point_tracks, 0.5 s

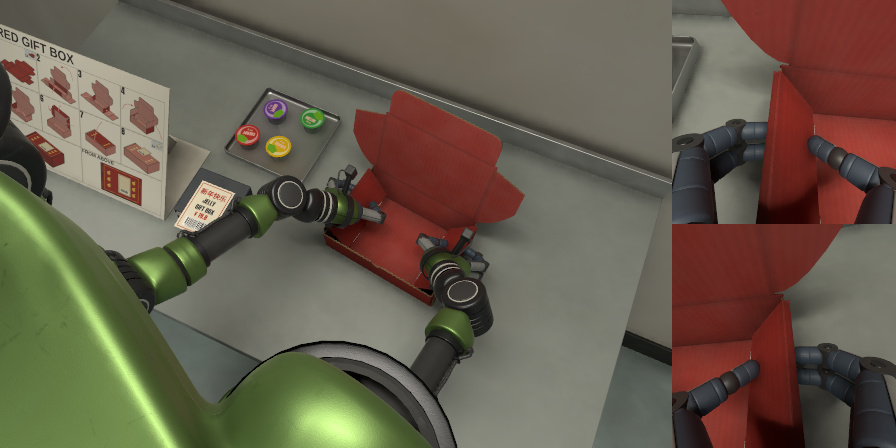R 244 52 1212, 40 -22 89, 84 49 -25, 30, tips 0 -31 128, 12 16 127, -12 16 127. L 56 -55 1278, 43 -20 88, 83 48 -29, 34, tips 0 31 128, 12 -20 128, -12 -20 128. Base. Camera 1147, -2 -45 -89
0: (443.6, 266.4, 1.105)
1: (446.9, 242.8, 1.218)
2: (469.5, 255.6, 1.205)
3: (0.000, -0.031, 0.128)
4: (0.012, 0.016, 0.127)
5: (-0.012, 0.016, 0.127)
10: (337.2, 206.4, 1.172)
11: (372.4, 202.6, 1.270)
12: (350.9, 190.5, 1.285)
13: (0.000, 0.031, 0.128)
14: (0.012, -0.020, 0.128)
15: (-0.012, -0.020, 0.128)
base: (0.000, 0.000, 0.000)

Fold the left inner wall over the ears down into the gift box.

0: (443.9, 269.0, 1.111)
1: (444.9, 241.6, 1.222)
2: (467.9, 255.9, 1.213)
3: (0.000, -0.033, 0.131)
4: (0.012, 0.018, 0.127)
5: (-0.012, 0.018, 0.127)
10: (336.1, 206.6, 1.174)
11: (375.0, 201.8, 1.267)
12: (352.4, 190.6, 1.287)
13: (0.000, 0.033, 0.130)
14: (0.012, -0.022, 0.128)
15: (-0.012, -0.022, 0.128)
